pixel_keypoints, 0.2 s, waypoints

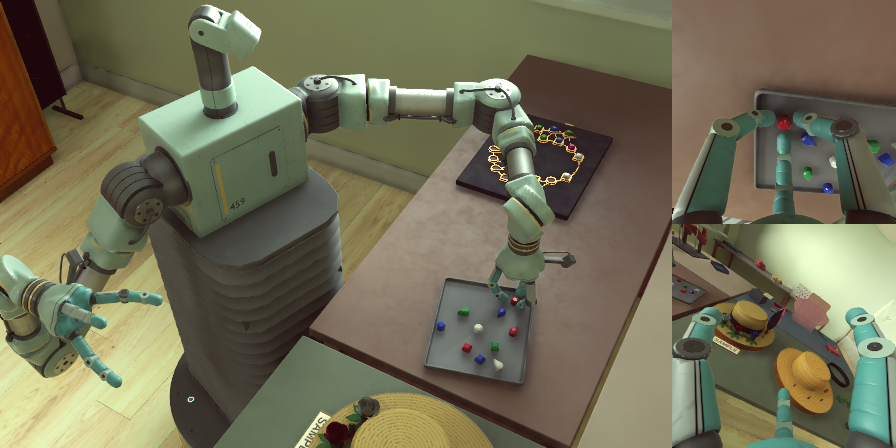R -335 173 1207, 90 31 -31, -44 59 -68, 142, tips 0 -82 147, 71 41 147, -71 41 147. L 367 150 1571, 6 73 68, 37 62 -69, 25, tips 0 21 147, 18 -10 147, -17 -10 146. Base. Camera 1222, -6 -73 -68

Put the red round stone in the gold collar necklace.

R229623500320612500256718500 L683548502683623500670597503t500500500i500500500m500500500 B500500500
